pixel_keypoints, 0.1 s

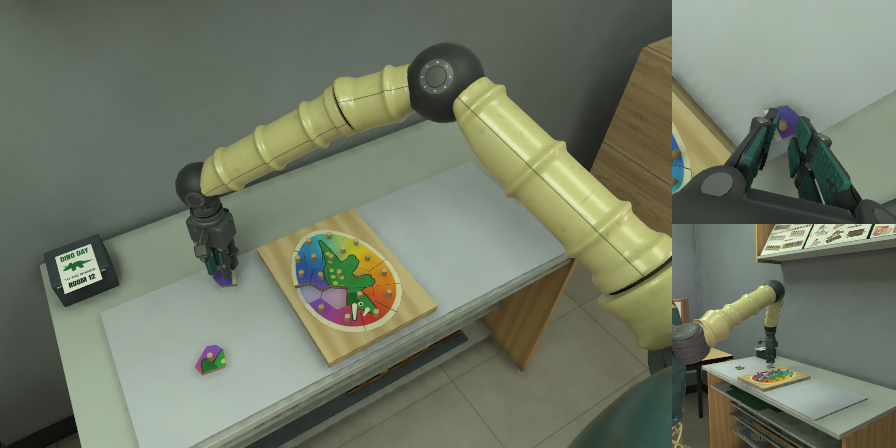R -248 88 1151, 3 69 72, -93 -25 27, 24. Camera 944, -2 -69 -72

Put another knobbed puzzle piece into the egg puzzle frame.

R376505505396566504378558504
